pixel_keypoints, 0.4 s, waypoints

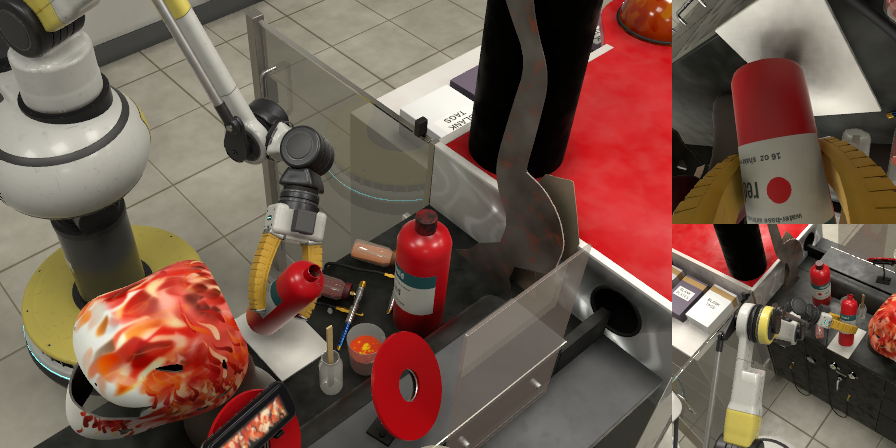R -88 139 1220, -16 98 -14, 90 21 39, 54. Camera 1050, -2 -70 -71

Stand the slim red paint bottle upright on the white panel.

R451515508420621505460630488
